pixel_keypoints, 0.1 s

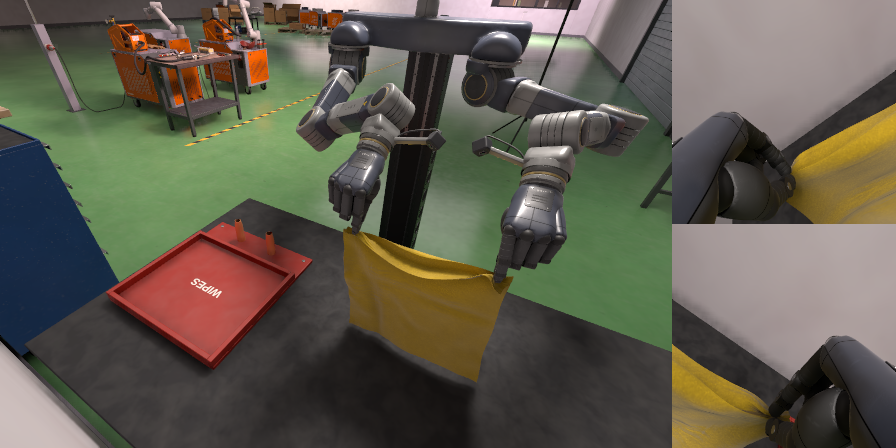R 33 7 568, -15 90 40, -47 29 -83, 0, tips 13 30 124, 18 44 123, 7 45 62, -10 43 56, -22 42 51. L 257 73 488, -14 91 39, 47 -29 84, 0, tips 16 -49 121, 16 -62 124, 6 -45 63, -10 -43 56, -22 -42 51. Base. Camera 654, 3 -80 -59

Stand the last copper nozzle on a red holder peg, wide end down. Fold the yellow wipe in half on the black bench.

R531378457519480455515484453t503518494i502486493m500500501r500500500l501499500 L701429449669542448669549445t501489495i502513495m500500500r500500500l500500500 B500500500
